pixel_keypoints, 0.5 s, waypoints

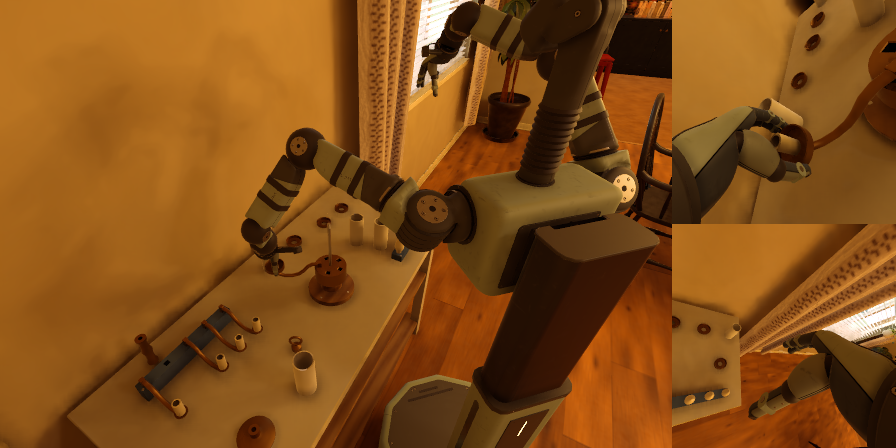R 275 -406 1052, 2 80 60, -25 -57 78, 81, tips 13 -11 103, 20 89 104, 5 90 105, -9 34 55. L -188 126 1074, 4 80 60, 24 57 -78, 54, tips 13 -6 105, 20 -72 105, 5 -73 105, -8 -36 47. Base. Camera 1642, -2 -80 -60

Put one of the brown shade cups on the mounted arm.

Rt500500500i500500500m500500500r500500501 L429505479438566478433540484t500504500i500496500m500497500r500501501 B500500500
